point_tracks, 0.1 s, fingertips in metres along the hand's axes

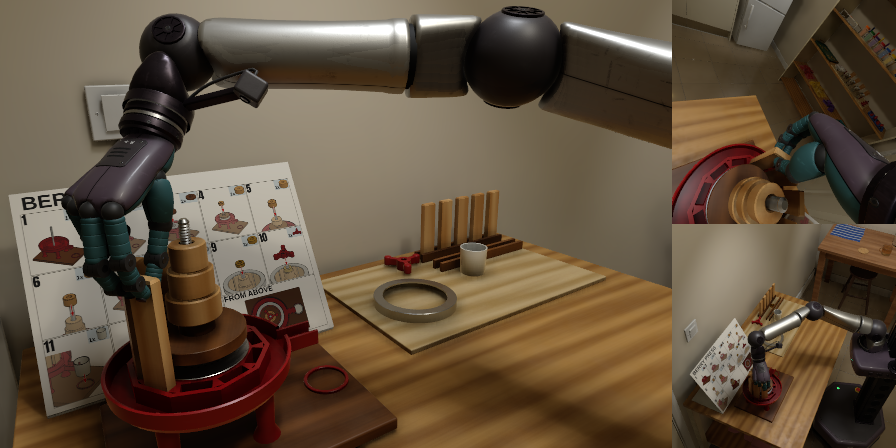R -182 54 448, 5 96 29, -37 28 -88, 7, tips 15 35 124, 23 58 125, 6 57 125, -11 43 56, -22 42 51. Base. Camera 402, -3 -96 -29
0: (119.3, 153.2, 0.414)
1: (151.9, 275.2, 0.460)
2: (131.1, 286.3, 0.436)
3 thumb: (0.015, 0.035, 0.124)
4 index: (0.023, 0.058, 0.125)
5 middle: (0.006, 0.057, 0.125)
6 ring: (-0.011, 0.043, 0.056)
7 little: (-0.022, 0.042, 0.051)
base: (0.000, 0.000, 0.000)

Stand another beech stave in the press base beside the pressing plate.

0: (120.3, 160.0, 0.416)
1: (150.2, 282.1, 0.459)
2: (134.7, 290.6, 0.441)
3 thumb: (0.015, 0.053, 0.118)
4 index: (0.022, 0.049, 0.122)
5 middle: (0.005, 0.046, 0.119)
7 little: (-0.021, 0.041, 0.051)
